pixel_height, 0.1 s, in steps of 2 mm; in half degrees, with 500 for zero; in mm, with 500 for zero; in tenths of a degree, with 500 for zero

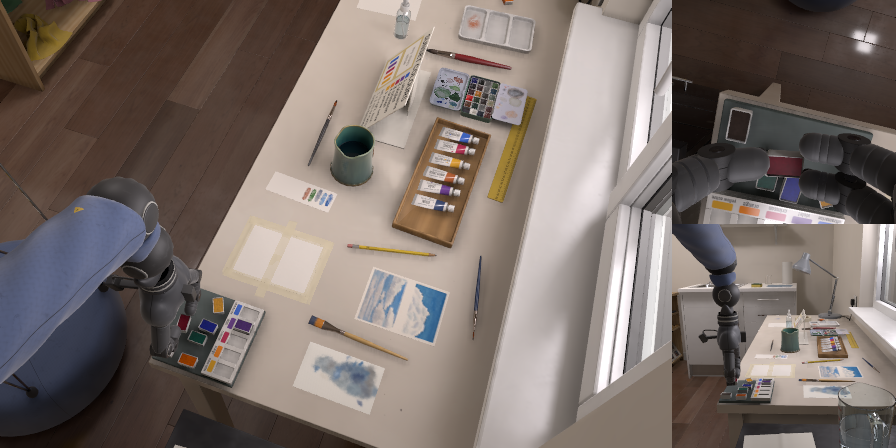R -231 1028 418, 0 100 1, 16 -1 99, 21, tips 0 -22 159, 15 20 159, -15 22 160. Base. Camera 1823, 3 85 52, 100 -4 0

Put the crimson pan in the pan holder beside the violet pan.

R191325397499463500497t500502499i500500500m500498499 B500500500
